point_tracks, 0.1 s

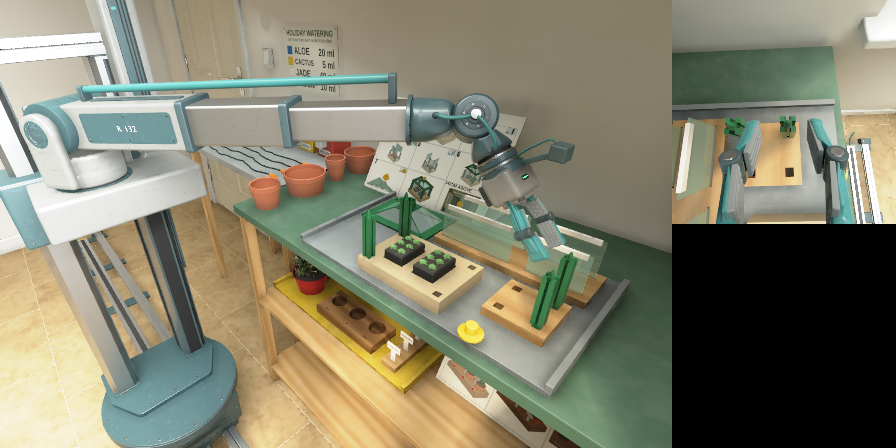R 328 33 597, 47 88 -7, -75 36 -56, 45. Base. Camera 1343, -4 -87 -49
0: (506.3, 177.1, 0.606)
1: (553.6, 236.2, 0.615)
2: (535.2, 252.1, 0.579)
base: (0.000, 0.000, 0.000)

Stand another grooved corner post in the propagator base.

0: (522.3, 186.0, 0.587)
1: (571.0, 246.7, 0.596)
2: (553.1, 263.9, 0.560)
